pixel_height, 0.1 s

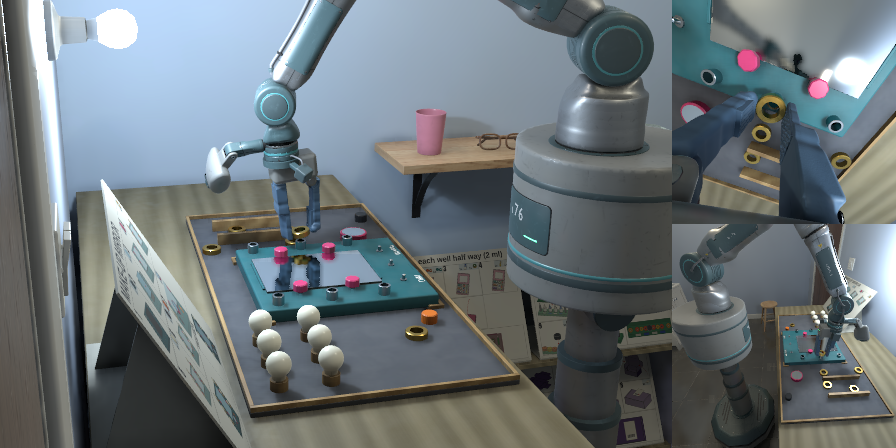R -78 596 1633, 10 99 4, -94 11 -31, 34. Base. Camera 663, 0 34 94, 100 -1 0

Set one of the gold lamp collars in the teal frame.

R290231065499500500492 B500500500
